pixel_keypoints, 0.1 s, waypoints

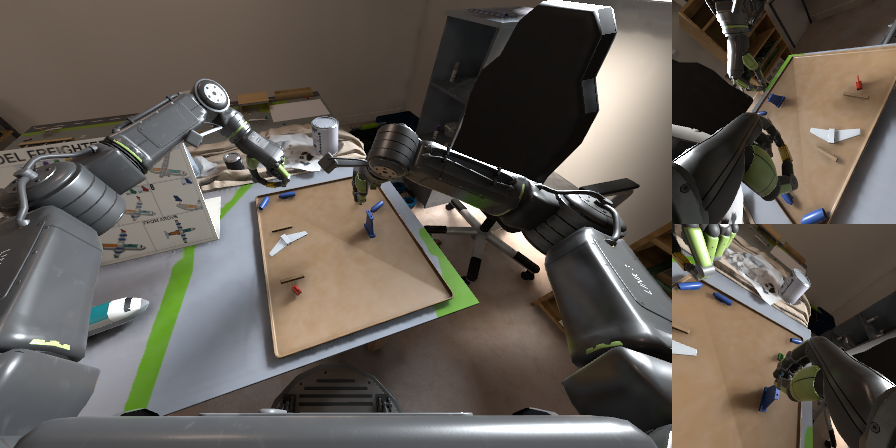R 63 -63 565, 0 65 76, -11 -75 65, 0, tips 16 43 124, 24 53 125, 6 50 126, -10 41 60, -21 40 55. L -166 -100 592, 0 65 76, -98 -16 14, 13, tips 18 -27 107, 17 -65 108, 6 -45 63, -10 -42 56, -22 -42 51. Base. Head 0 49. Camera 535, -1 -65 -76

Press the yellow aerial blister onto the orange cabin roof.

R525399497522467493521456502t500505499i499499499m500498499r501499501l500500500 L422381499431442498437443500t500495497i501507497m500500500r500500500l501500500 B484562547 E498500
